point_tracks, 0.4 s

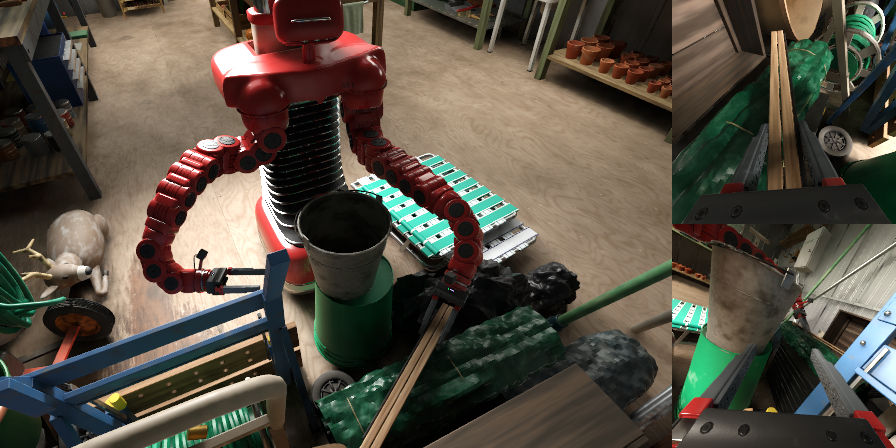R -220 159 1115, 100 -1 0, 0 40 -92, 80. L 248 289 1017, -43 90 -5, -83 -37 42, 41. Camera 1366, -2 -73 -68
0: (215.5, 279.5, 1.115)
1: (260.7, 270.1, 1.161)
2: (254.4, 288.7, 1.069)
10: (449.7, 292.1, 1.023)
11: (419.6, 328.4, 1.030)
12: (441.6, 340.1, 1.004)

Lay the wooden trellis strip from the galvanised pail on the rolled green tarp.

0: (215.7, 280.0, 1.117)
1: (260.8, 270.6, 1.162)
2: (254.6, 289.2, 1.071)
10: (449.4, 292.7, 1.025)
11: (421.1, 329.8, 1.029)
12: (439.5, 339.6, 1.008)
